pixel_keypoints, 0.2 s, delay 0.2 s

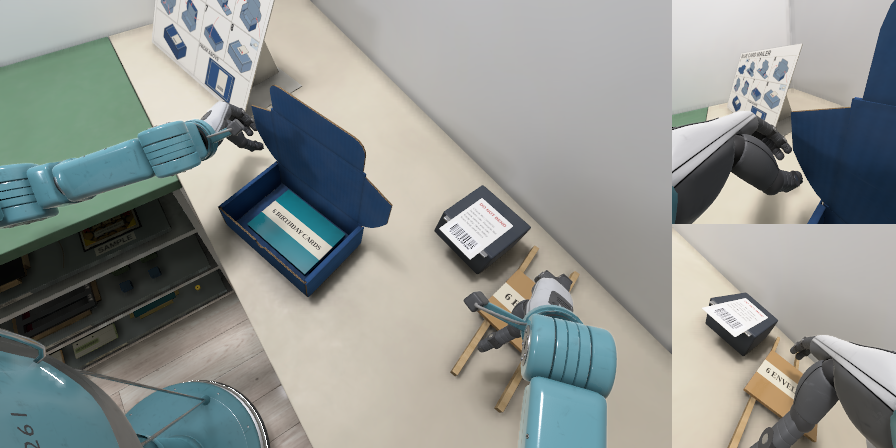R 274 139 568, -8 42 90, 76 -56 33, 96, tips 15 -29 113, 21 122 113, 4 122 115. L -162 -173 724, 53 16 84, 36 85 -39, 29, tips 15 -25 125, 21 -69 125, 4 -69 125. Base. Camera 644, 2 -51 -86

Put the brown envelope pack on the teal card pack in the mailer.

R764593546694669527735600529t500500500i500500500m500500500 L368331500421385499415353502t500501500i500500500m500501500
